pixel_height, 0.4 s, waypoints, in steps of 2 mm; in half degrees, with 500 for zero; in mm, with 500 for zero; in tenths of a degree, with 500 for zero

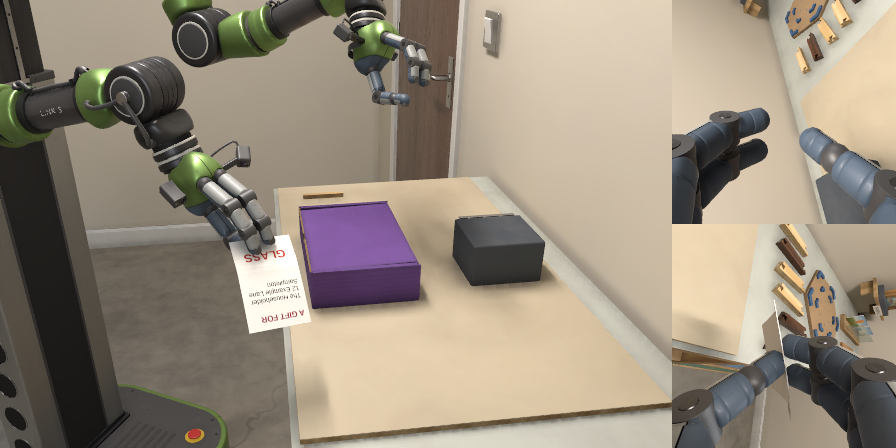R -102 330 662, 68 47 -56, 22 -86 -46, 0, tips 0 -7 145, 12 6 146, -12 7 147. L 108 202 925, 42 39 -82, -50 85 16, 20, tips 0 19 146, 12 -18 147, -12 -18 146. Base. Camera 1389, -1 42 91, 100 2 0

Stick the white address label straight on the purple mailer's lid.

R298209527502443500500t500505498i500493497m500495498 L419149539514507528499t500500500i500500500m500500500 B500500500
